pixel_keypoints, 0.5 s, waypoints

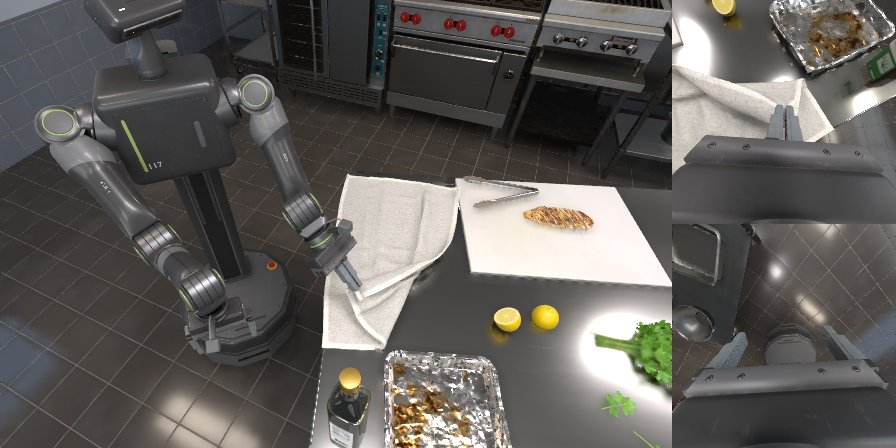R -249 263 864, 1 68 73, -94 26 -23, 110. L 42 136 853, 55 79 28, -59 60 -54, 3. Camera 834, -1 -68 -73

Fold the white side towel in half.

R378630500 L473529578498592574504580577
